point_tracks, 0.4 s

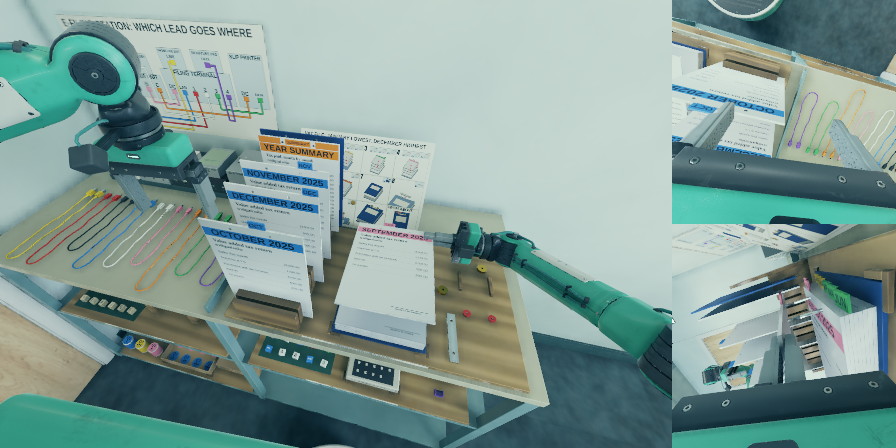R 255 38 775, -97 -15 20, 0 80 60, 4. L -260 -29 455, 0 71 70, -99 -11 11, 110. Base. Camera 679, 0 -71 -70
0: (473.2, 243.8, 0.751)
1: (427.8, 233.3, 0.768)
2: (426.1, 239.9, 0.782)
10: (139.2, 137.0, 0.371)
11: (139.2, 201.4, 0.462)
12: (213.0, 209.5, 0.448)
base: (0.000, 0.000, 0.000)

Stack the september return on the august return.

0: (470.7, 248.1, 0.765)
1: (426.2, 238.0, 0.782)
2: (424.7, 243.5, 0.794)
10: (139.2, 137.0, 0.371)
11: (139.2, 201.3, 0.463)
12: (213.0, 209.4, 0.448)
